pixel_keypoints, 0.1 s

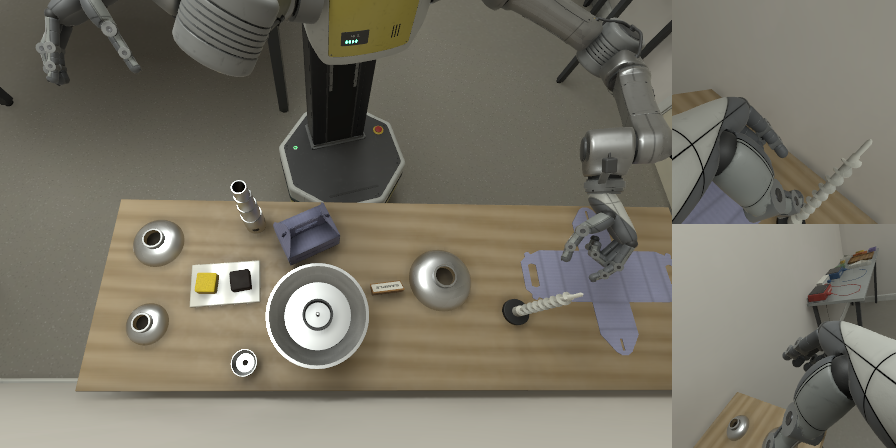R -400 -256 592, 16 95 26, -98 19 -10, 104, tips 9 -10 133, 25 112 135, 7 113 135, -11 113 131. L 487 82 706, -56 79 24, -77 -61 20, 27, tips 14 -20 134, 17 -79 135, 7 -47 80, -10 -43 71. Camera 845, 4 -36 -93

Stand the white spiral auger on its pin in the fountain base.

R233149500297260500220277500 L789493508735555507753575509t501499500i500500500m500500500r499500500
